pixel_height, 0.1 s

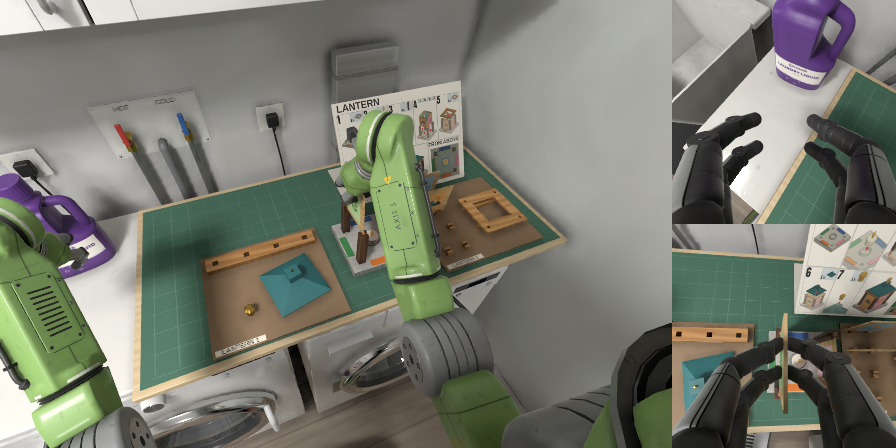R 44 494 534, -12 86 49, 92 -9 38, 0, tips 19 -5 147, 18 8 147, -18 6 146, -18 -8 145. L -537 511 332, -46 82 33, 58 0 82, 50, tips 18 33 146, 18 -33 146, -18 -33 147, -18 33 146. Base. Camera 711, 0 75 66, 100 0 0

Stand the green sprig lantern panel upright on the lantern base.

R355193209503499501500t500528482i500461473m500464474r500535476 L049269200500500500499t501500500i500500500m500500500r500500500 B500500500
